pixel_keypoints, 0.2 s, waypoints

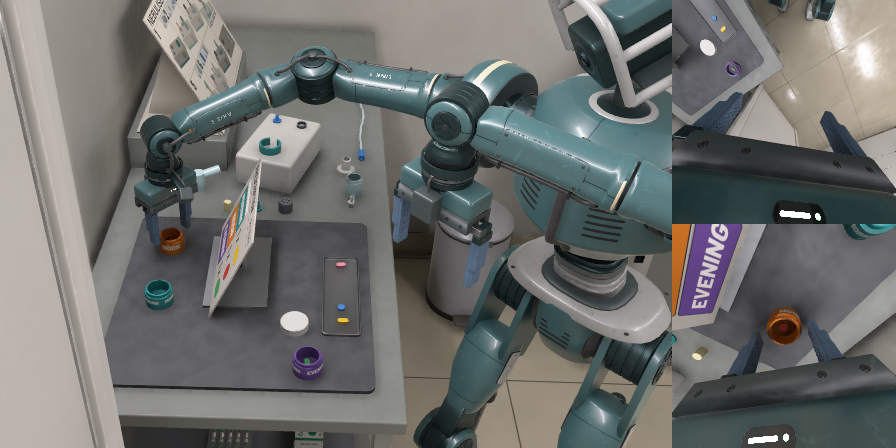R -319 10 1524, -5 79 61, -67 43 -61, 63. L 130 39 1036, -5 79 61, 70 46 -55, 110. Base. Camera 1880, 4 -79 -61

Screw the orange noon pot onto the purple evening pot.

R331442508 L609429500 B500500500
